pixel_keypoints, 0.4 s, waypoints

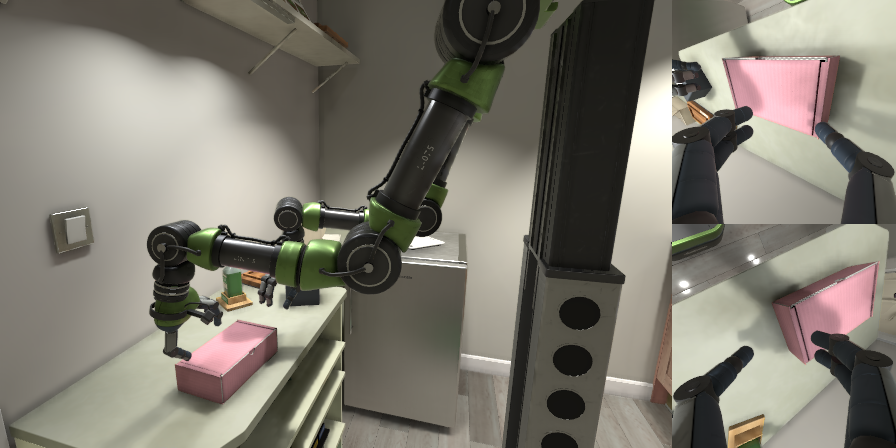R -156 205 1003, -32 94 -15, -52 -30 -80, 65, tips 0 -43 146, 12 37 147, -12 42 147. L -286 235 792, 13 68 72, -43 69 -58, 69, tips 0 44 146, 12 -42 147, -12 -42 147. Base. Camera 540, 0 -97 -23

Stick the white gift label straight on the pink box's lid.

R487531621477591586465580626t500518500i500489500m500482500 L332613510352675522367641498t500483500i500519500m500518500 B500500500
